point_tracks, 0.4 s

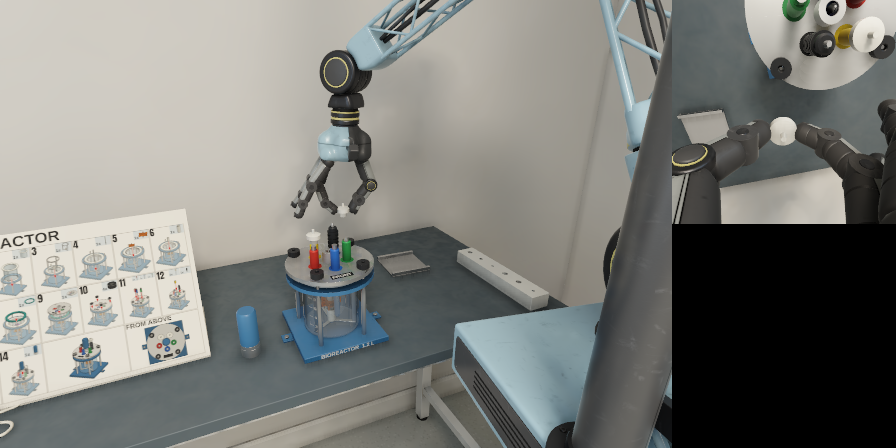R 15 -43 914, -2 93 37, -99 3 -12, 21, tips 0 -24 175, 30 98 175, 0 20 177, -30 103 173. Base. Camera 535, -4 -93 -37
0: (343.1, 150.1, 0.870)
1: (350.8, 203.5, 0.916)
2: (332.6, 203.8, 0.912)
3: (0.000, -0.024, 0.175)
4: (0.030, 0.098, 0.175)
5: (0.000, 0.020, 0.177)
6: (-0.030, 0.103, 0.173)
base: (0.000, 0.000, 0.000)

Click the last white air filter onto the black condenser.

0: (331.7, 138.4, 0.782)
1: (337.2, 198.3, 0.827)
2: (324.2, 198.5, 0.824)
3: (0.000, 0.011, 0.157)
5: (0.000, -0.032, 0.144)
6: (-0.030, 0.109, 0.170)
